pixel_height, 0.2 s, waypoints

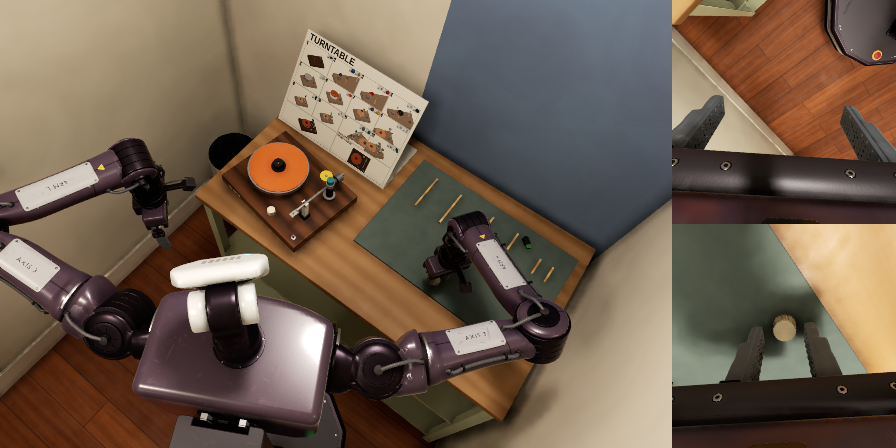R 352 1250 508, 0 100 0, -94 0 -33, 37. L -352 1105 576, 0 100 0, 20 0 -98, 110. Base. Camera 1293, 5 88 47, 100 -6 0

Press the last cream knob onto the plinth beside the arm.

R435278026500500500500 L164222188500500500500 B500500500
